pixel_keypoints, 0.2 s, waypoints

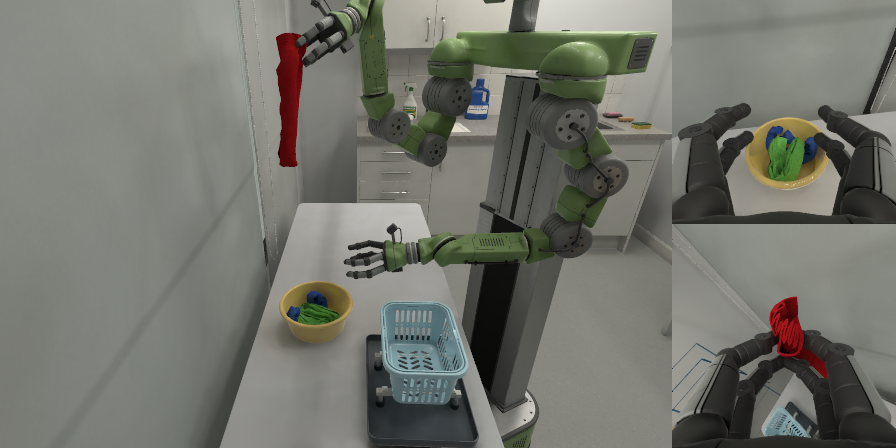R -71 -375 855, -60 64 -48, -54 13 83, 3, tips 18 -8 146, 18 11 146, -18 4 147, -18 -5 147. L 44 100 1086, -97 13 19, 13 -36 93, 75, tips 18 46 146, 18 -45 147, -18 -45 147, -18 45 146. Base. Camera 821, -2 -89 -45

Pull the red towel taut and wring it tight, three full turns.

R499210500468240503465246497t500537473i500451460m500452454r500548454 L558545501516541504513565497t500500500i500499500m500499500r500500500 B500500500
